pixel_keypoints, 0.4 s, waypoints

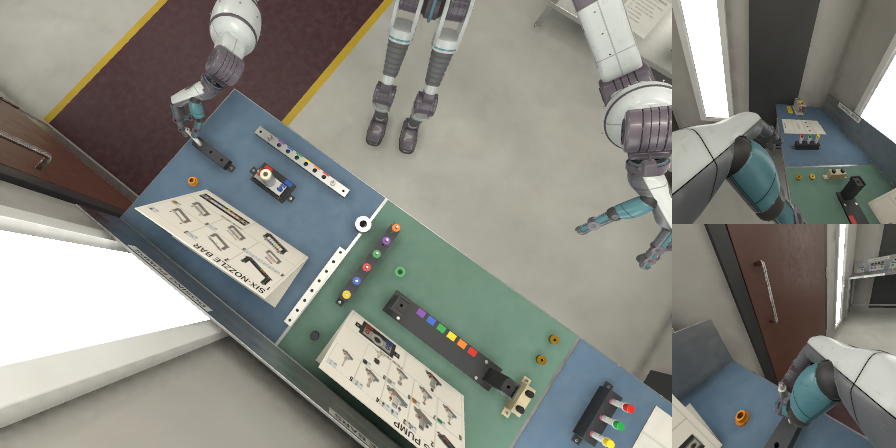R -463 -292 1127, -16 77 62, -96 -26 7, 0, tips 21 44 153, 25 71 155, 9 55 80. L 611 44 776, -30 69 66, -87 -48 11, 119, tips 21 14 152, 30 -130 154, 6 -130 154. Base. Camera 2014, -1 -18 -98

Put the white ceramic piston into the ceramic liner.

R343291445351352449345349449t502514496i502486495m500500500 L826470500t500500500i500500500m500500500
